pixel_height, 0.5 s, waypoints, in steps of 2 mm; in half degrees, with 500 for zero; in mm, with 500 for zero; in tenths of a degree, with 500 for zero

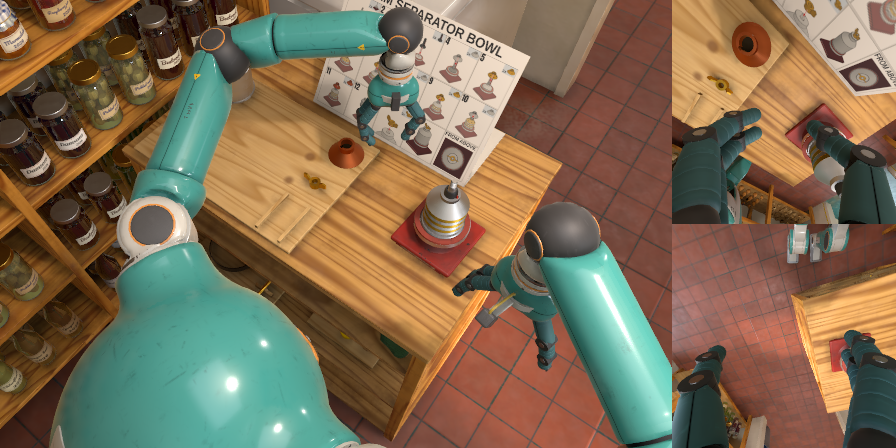R 235 739 296, 0 100 0, -64 0 77, 126, tips 0 -75 146, 12 74 147, -12 74 147. L 103 835 716, 0 100 -5, 100 1 4, 50, tips 0 34 145, 12 -33 147, -12 -33 147. Base. Camera 1814, 0 85 52, 100 0 0

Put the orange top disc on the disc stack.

R503320538500500500500 L349130451504610497500t500500500i500500500m500500500 B500500500
